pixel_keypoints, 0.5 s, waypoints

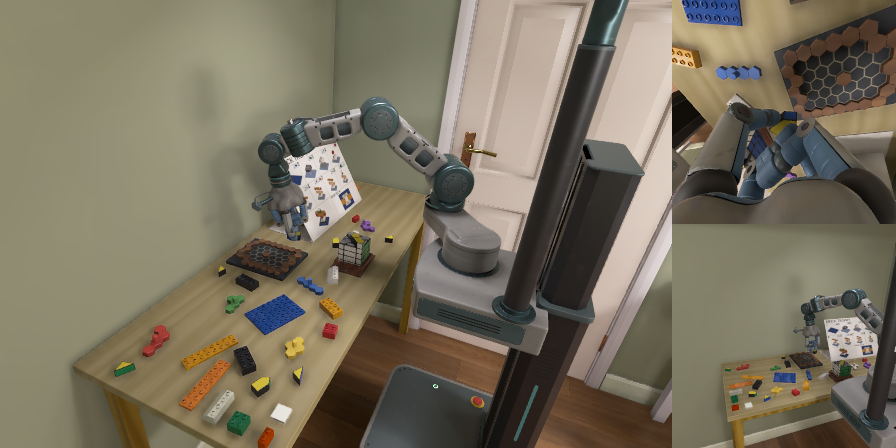R -125 25 1173, 16 86 48, -3 -48 88, 21, tips 0 -20 157, -23 0 97, 0 21 158, 14 0 131. Base. Camera 701, 4 -88 -47

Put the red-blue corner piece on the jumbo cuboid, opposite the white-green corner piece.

R480440537483499530489495514t500504499i499500501m500494497r503500497 B500500500
